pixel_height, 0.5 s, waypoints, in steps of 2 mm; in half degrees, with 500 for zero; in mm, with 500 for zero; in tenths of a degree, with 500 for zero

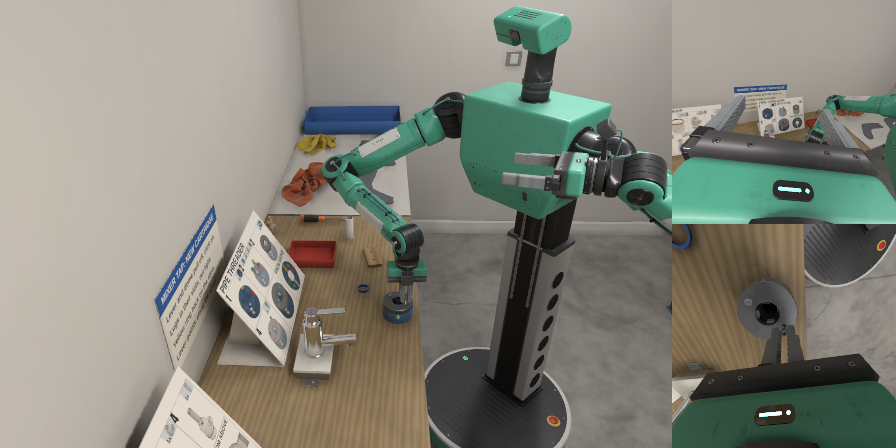R 171 963 1185, 1 100 0, 100 -1 -3, 10. L 323 408 875, -88 7 46, 46 7 88, 110. Base. Camera 1899, -2 51 86, 100 4 0

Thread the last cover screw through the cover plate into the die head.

R405299462500500500490 L514167745500500500500 B500500500
